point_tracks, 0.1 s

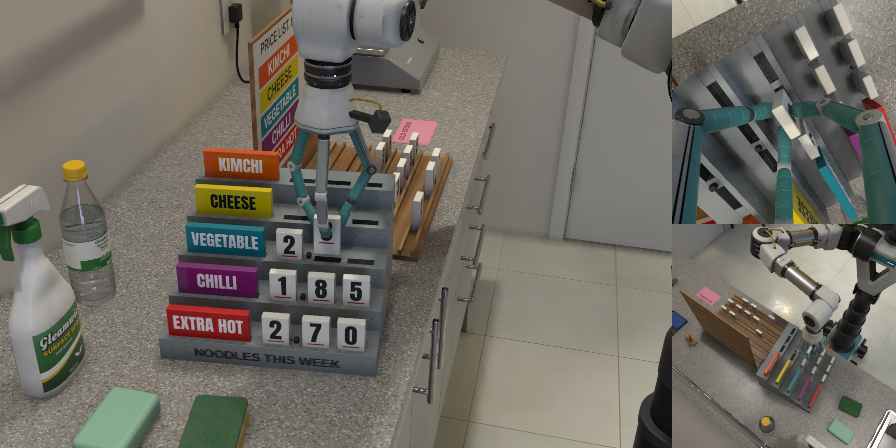R -12 1 1165, -1 88 48, -93 17 -33, 16, tips 0 -15 199, 12 7 199, -13 8 199. Base. Camera 728, 0 -87 -49
0: (326.8, 141.9, 1.107)
1: (338.8, 221.2, 1.171)
2: (313.8, 225.8, 1.159)
3: (0.000, -0.015, 0.199)
4: (0.012, 0.007, 0.199)
5: (-0.013, 0.008, 0.199)
base: (0.000, 0.000, 0.000)

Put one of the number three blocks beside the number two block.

0: (326.6, 143.0, 1.108)
1: (333.4, 223.2, 1.170)
2: (318.9, 225.9, 1.163)
3: (0.000, -0.013, 0.199)
4: (0.005, 0.002, 0.196)
5: (-0.009, 0.008, 0.198)
